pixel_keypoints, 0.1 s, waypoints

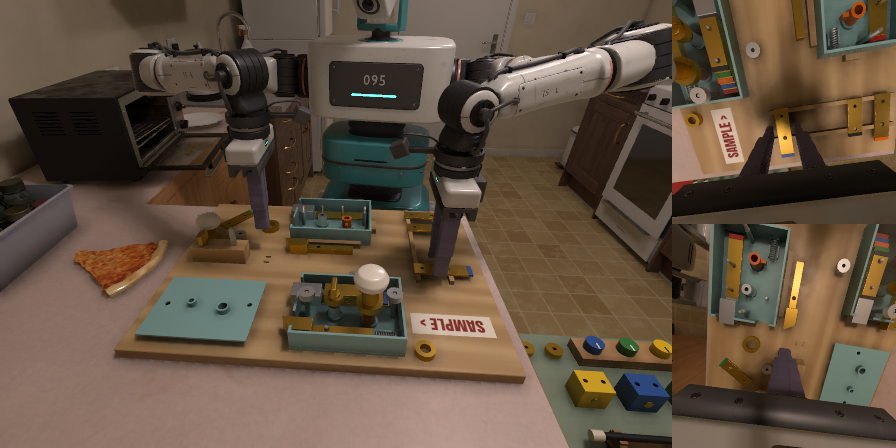R -137 -5 662, 0 84 54, -5 53 -84, 0. L 177 62 614, 0 85 53, 8 -53 84, 37. Base. Camera 1331, 0 -85 -53

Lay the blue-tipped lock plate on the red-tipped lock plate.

R417407500426492499424501499 L613460498598537500603568500 B500500500
